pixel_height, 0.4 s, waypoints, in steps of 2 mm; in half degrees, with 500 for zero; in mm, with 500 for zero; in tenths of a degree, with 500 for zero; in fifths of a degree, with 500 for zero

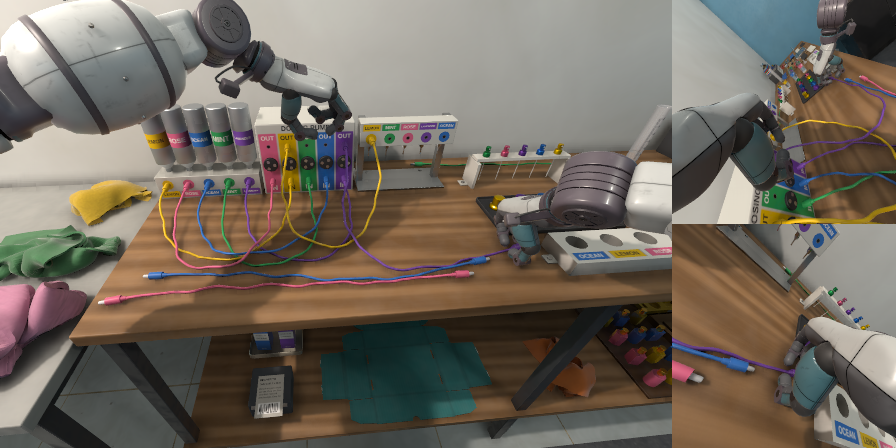R 368 447 477, 16 99 0, 2 0 100, 7, tips 24 39 133, 26 78 135, 8 54 93. L -28 251 618, 18 94 28, -96 23 -15, 4, tips 24 -40 133, 27 -76 135, 8 -54 93. Base. Head -5 38. Camera 1248, 0 62 79, 100 0 0

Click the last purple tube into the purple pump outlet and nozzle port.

R509250401500500500499t500501500i499501501m500500500 L321134498500500500501t500499500i500500500m500500500 B500500500 E500500
